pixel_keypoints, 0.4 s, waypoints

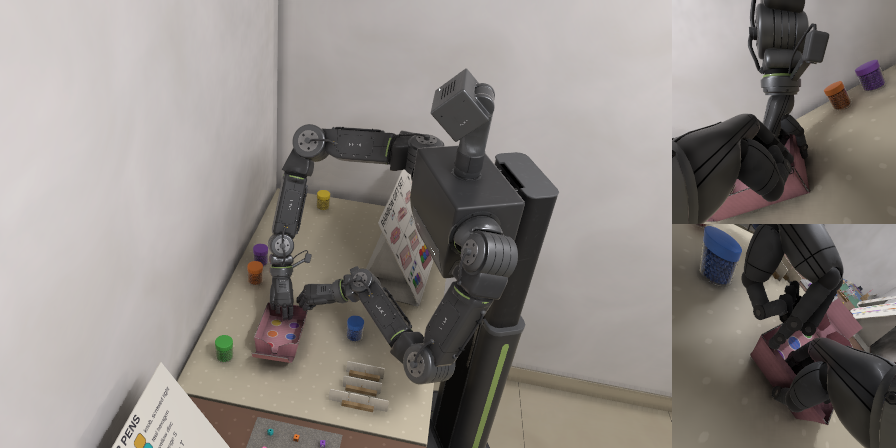R -140 254 1875, -7 76 64, 12 64 -75, 4, tips 12 31 103, 20 50 105, 6 46 105, -8 37 47, -18 35 43. L -87 225 1847, -44 61 66, 89 34 29, 0, tips 18 -37 68, 14 -43 105, 5 -37 63, -9 -34 55, -18 -33 50. Base. Camera 1335, 6 -81 -59

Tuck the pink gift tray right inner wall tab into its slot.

R451588500449626502450639499t500498500i500503500m501502500r500500500l500500500 L486589504471627503465624504t500500500i501506498m500500500r500500500l500500500 B500500500
